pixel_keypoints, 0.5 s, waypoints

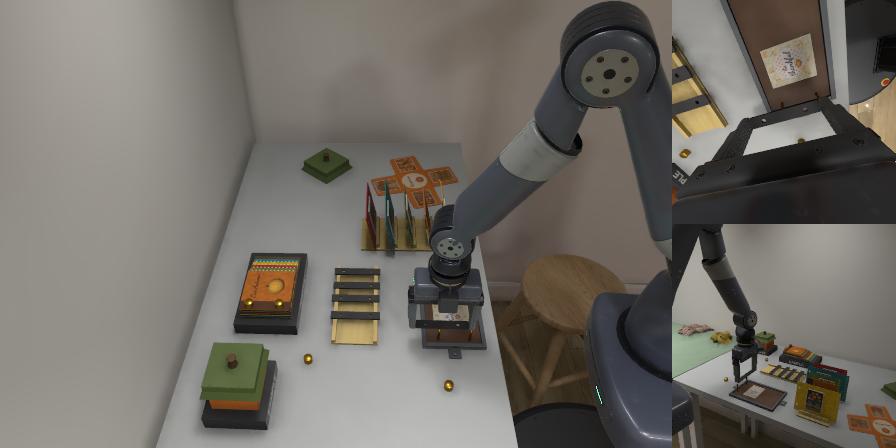R 196 180 1005, 5 75 66, 100 1 -9, 98. Base. Camera 869, -5 -75 -66

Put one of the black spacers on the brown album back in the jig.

R625580499587645499649648499 B500500500
